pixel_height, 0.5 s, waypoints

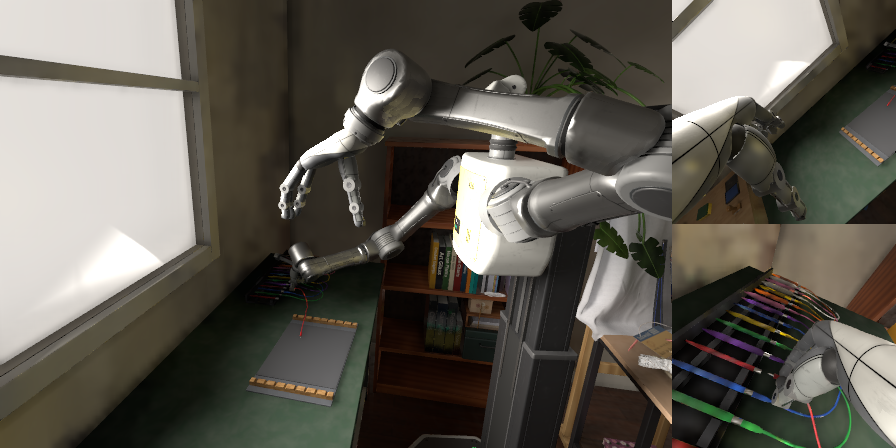R -156 695 1408, -25 97 6, 23 0 97, 0, tips 18 43 122, 19 58 123, 7 48 69, -11 46 61. L -12 170 627, 0 100 0, 93 0 -37, 104, tips 9 10 133, 25 -112 135, 6 -113 135, -11 -113 131. Base. Camera 718, 1 29 96, 100 -2 0

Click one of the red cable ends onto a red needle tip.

R291287023500499501500t500505498i500496498m500499501r500500500 L326213547 B500500500
